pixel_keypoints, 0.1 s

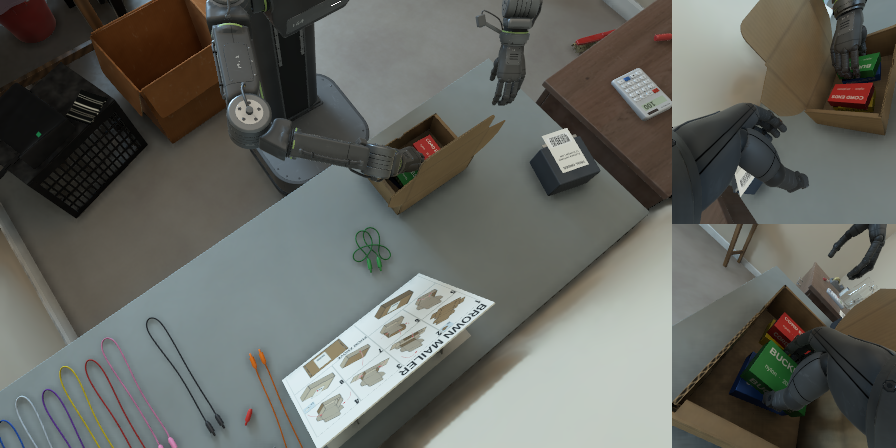R 174 -146 1232, 3 31 95, 84 -52 14, 50, tips 13 9 104, 17 72 105, 3 72 105, -10 72 102, -23 69 92. L 394 -335 1172, -2 39 92, 0 -92 39, 62, tips 13 -2 104, 18 -76 105, 3 -77 105, -11 -77 102, -22 -75 92. Base. Camera 1939, 1 -33 -94

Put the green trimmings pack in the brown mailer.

R570383500556423501573407499t499508499i500496500m501498500r500499500l500500500 L674246500655276501659320499t500500500i500500500m500499500r500500500l499496498 B500500500
